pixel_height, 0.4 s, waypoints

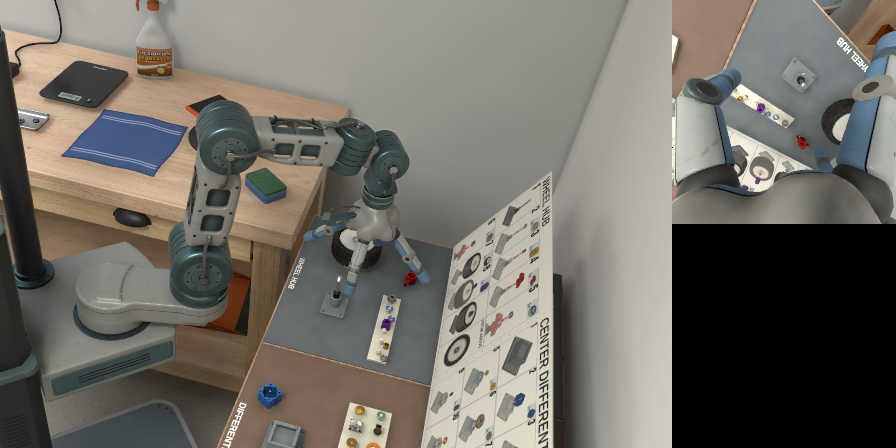R 182 994 1106, 0 100 0, 37 0 93, 145, tips 0 -82 158, 124 0 138, 0 82 158, -124 0 139. Base. Camera 1143, 8 63 77, 99 -12 0

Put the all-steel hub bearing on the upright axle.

R367269145500509500467t500519500i499500501m500483500r500500500 B500500500
